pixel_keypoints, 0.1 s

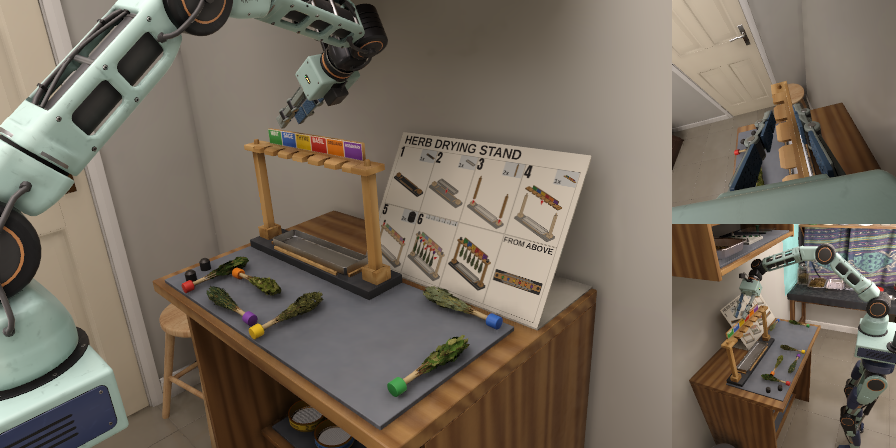R -88 -224 1139, -48 34 81, 75 -32 58, 34. Base. Camera 529, -10 -93 -36

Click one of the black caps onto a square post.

R467292488432347485454338490
